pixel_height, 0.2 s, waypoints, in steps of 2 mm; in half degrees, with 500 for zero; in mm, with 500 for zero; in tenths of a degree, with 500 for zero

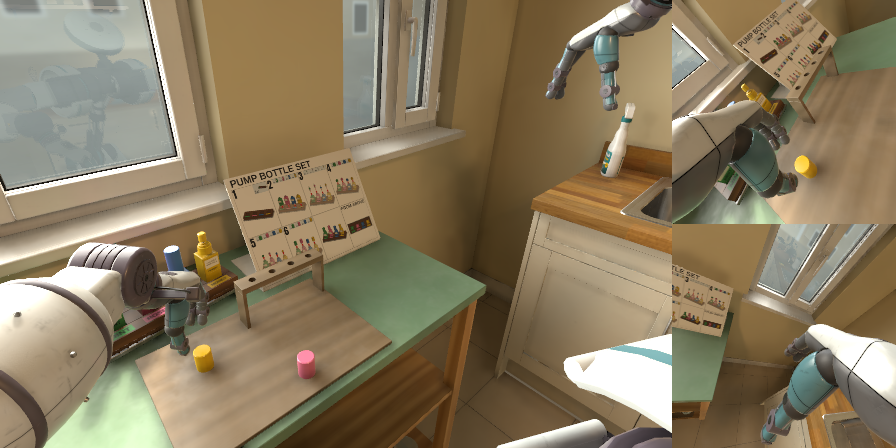R 499 135 814, 0 100 0, -24 0 97, 119, tips 21 -14 152, 30 130 154, 6 130 155. L -285 507 545, -1 100 4, 2 4 -100, 53, tips 22 -21 153, 34 -94 155, 9 -94 154. Base. Camera 1455, -1 46 89, 100 2 0

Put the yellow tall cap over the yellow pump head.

R579095660 L197339464501498499499t500500500i500500500m500500500 B500500500
